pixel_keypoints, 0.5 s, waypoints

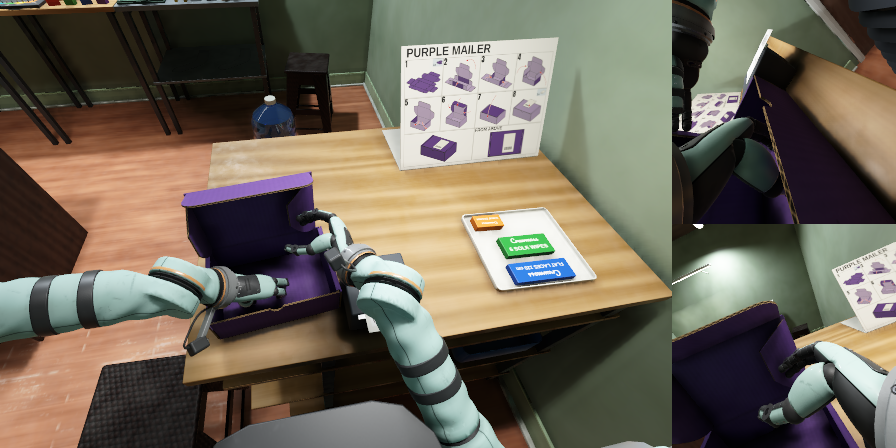R -66 15 520, -90 3 43, 26 -75 60, 49, tips 12 8 104, 18 68 105, 3 71 105. L -138 144 588, -8 41 91, -94 28 -21, 37, tips 11 -17 104, 17 -66 105, 3 -67 105. Base. Head -10 46. Camera 1387, 2 -62 -78

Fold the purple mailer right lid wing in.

R501509509434518538453480525t500500500i501502501m500499500 L418591517412620511444604514t502505501i501499501m500500500 B500500500
